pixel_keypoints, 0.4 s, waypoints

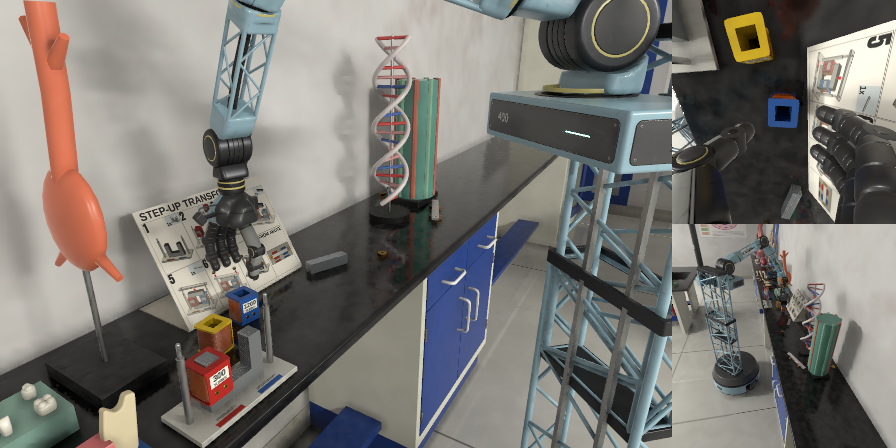R -227 94 1091, 2 94 33, -74 -21 64, 79, tips 0 -53 176, 30 50 178, 0 50 178, -30 50 177. Base. Camera 594, -2 -94 -34

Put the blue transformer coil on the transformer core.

R401541526420620524392599526t500498500i500502500m500503500r500502500 B500500500
